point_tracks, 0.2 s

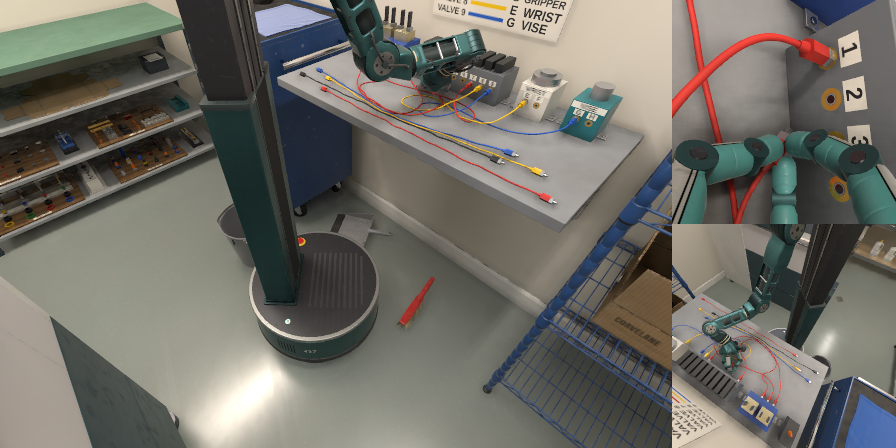R 316 -462 1114, 15 -16 98, 89 -42 -21, 5, tips 0 -10 149, 9 5 153, -11 6 150. Base. Camera 1391, -3 -69 -72
0: (436.7, 71.8, 0.997)
1: (428.0, 83.8, 1.117)
2: (435.2, 80.0, 1.112)
3: (0.000, -0.010, 0.149)
4: (0.009, 0.005, 0.153)
5: (-0.011, 0.006, 0.150)
base: (0.000, 0.000, 0.000)

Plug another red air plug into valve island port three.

0: (436.1, 73.8, 1.000)
1: (426.4, 86.4, 1.121)
2: (435.5, 81.7, 1.115)
3: (0.000, 0.012, 0.135)
4: (0.007, 0.005, 0.152)
5: (0.019, -0.012, 0.125)
